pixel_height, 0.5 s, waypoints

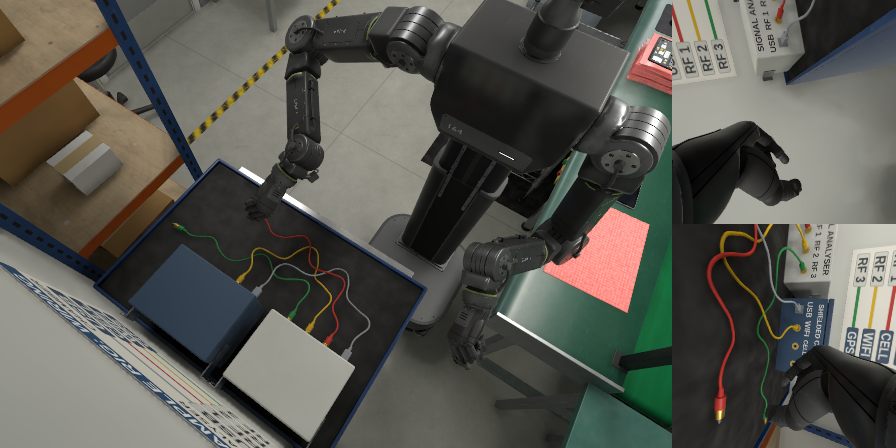R -185 876 460, -72 68 12, -15 2 -99, 16, tips 13 19 104, 12 60 105, 6 36 63, -8 34 55, -18 33 50. L 295 824 98, 42 57 -71, 86 0 51, 13, tips 13 -21 104, 12 -57 106, 5 -36 62, -8 -33 56, -18 -33 49. Base. Camera 958, 2 90 43, 100 -3 0

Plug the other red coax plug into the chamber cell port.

R251201058499542505499t500500500i501499500m500500500r500500500l500500499 L472360134500500500499t500500500i501500500m500500500r500500500l500500499 B500500500
